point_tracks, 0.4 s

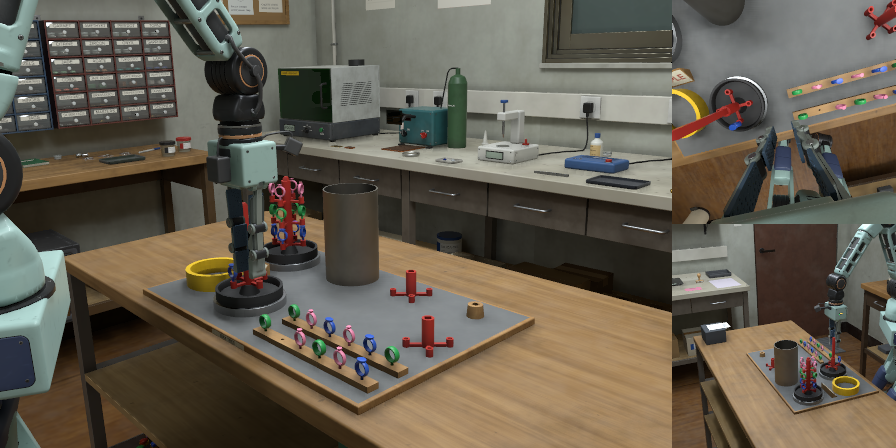R -132 55 1000, 3 97 26, 66 17 -73, 29. Base. Camera 429, -3 -97 -26
0: (242.6, 181.8, 0.970)
1: (239.0, 256.2, 1.018)
2: (257.2, 263.0, 0.983)
base: (0.000, 0.000, 0.000)

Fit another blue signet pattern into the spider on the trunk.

0: (306.1, 202.9, 0.927)
1: (299.4, 279.4, 0.975)
2: (320.7, 287.4, 0.940)
